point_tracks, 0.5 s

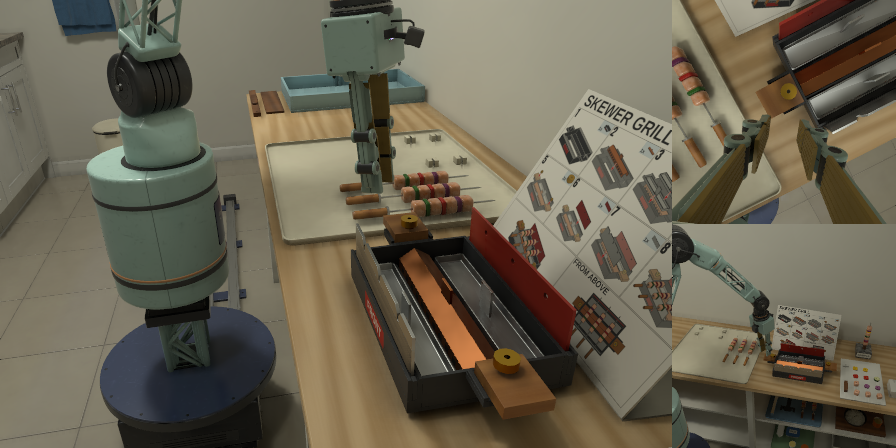R 66 -82 874, 12 91 39, -42 41 -81, 40. Base. Camera 482, -3 -89 -45
0: (369.2, 96.3, 0.827)
1: (382.8, 165.6, 0.898)
2: (369.4, 178.0, 0.850)
base: (0.000, 0.000, 0.000)

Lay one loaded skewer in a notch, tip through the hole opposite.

0: (364.0, 109.9, 0.953)
1: (371.2, 166.6, 1.035)
2: (377.5, 178.6, 0.982)
